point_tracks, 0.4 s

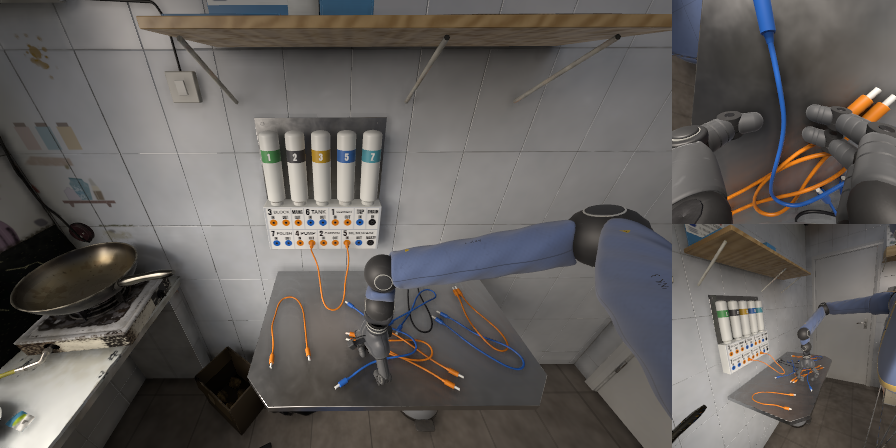R 111 432 769, 0 86 52, -32 -49 81, 50, tips 0 -37 161, 15 36 163, -15 35 163. Base. Head 7 31. Camera 773, 0 -86 -51
0: (374.0, 338.8, 0.706)
1: (376.1, 373.7, 0.740)
2: (366.2, 352.3, 0.797)
3: (0.000, -0.037, 0.161)
4: (0.015, 0.036, 0.163)
5: (-0.015, 0.035, 0.163)
base: (0.000, 0.000, 0.000)
head: (0.130, 0.537)

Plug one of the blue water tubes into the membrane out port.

0: (374.2, 337.3, 0.703)
1: (377.3, 374.6, 0.731)
2: (365.5, 349.2, 0.799)
3: (0.000, -0.042, 0.162)
4: (0.015, 0.043, 0.164)
5: (-0.015, 0.045, 0.163)
head: (0.129, 0.538)
